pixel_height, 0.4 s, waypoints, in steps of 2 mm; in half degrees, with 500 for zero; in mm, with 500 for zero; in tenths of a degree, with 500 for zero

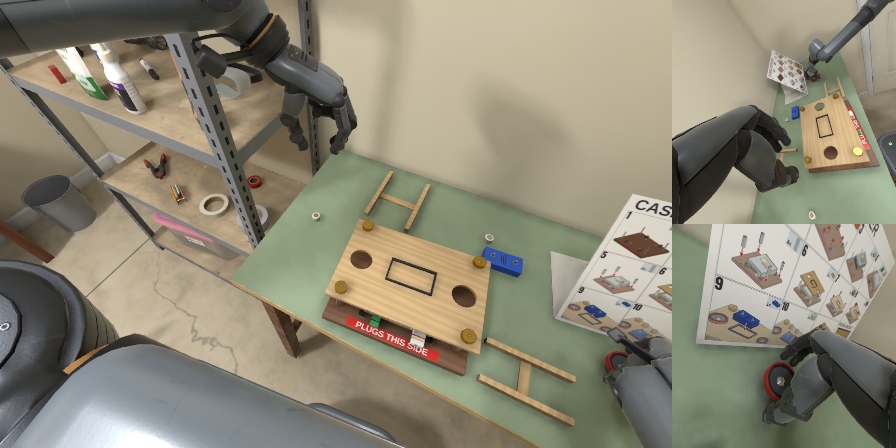R 568 638 131, 0 100 -1, 87 0 49, 74, tips 16 1 124, 28 91 125, 6 92 124, -13 40 67. L -26 296 381, 0 100 0, -100 0 0, 32, tips 17 -22 123, 26 -71 125, 6 -71 125, -13 -40 66. Base. Camera 1493, 0 80 60, 100 0 0

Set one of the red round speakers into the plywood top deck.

R626365428500500500501t500500500i500500501m500500500r500500500 L318141599500500500499t500501500i500500500m500499499r500500500 B500500500
